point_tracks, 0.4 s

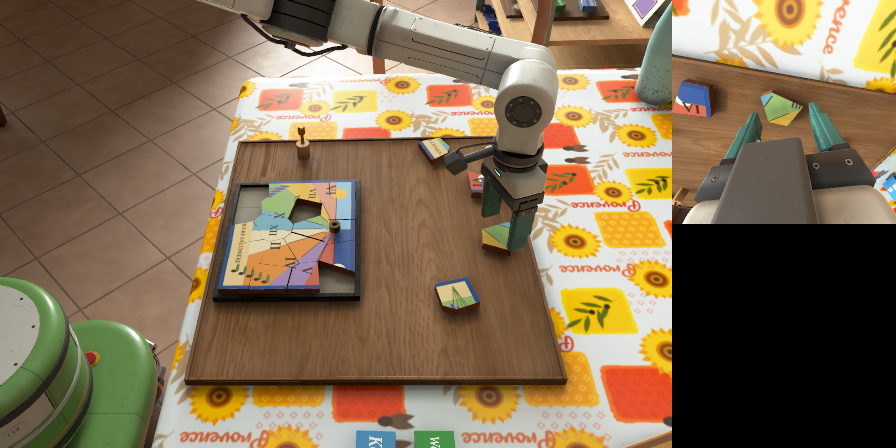R 255 1 1028, 4 74 67, 32 63 -71, 69. Base. Camera 759, -4 -74 -68
0: (514.1, 160.7, 0.947)
1: (488.7, 205.9, 1.059)
2: (517.8, 242.7, 0.996)
base: (0.000, 0.000, 0.000)

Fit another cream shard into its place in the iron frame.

0: (513.1, 163.8, 0.950)
1: (488.3, 208.5, 1.063)
2: (517.2, 245.4, 1.000)
